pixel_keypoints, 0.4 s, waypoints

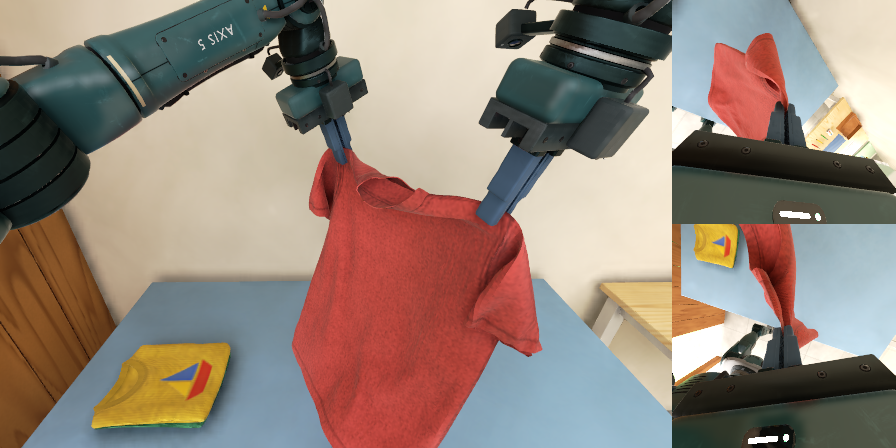R 150 -14 297, -21 76 61, 86 -16 49, 2. L 11 -109 488, 30 67 68, 78 -58 22, 3. Base. Head 0 28. Camera 1441, -1 -88 -47

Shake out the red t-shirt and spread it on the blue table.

R719270416628487444641482438 L454279460492392467482401469 B500500500
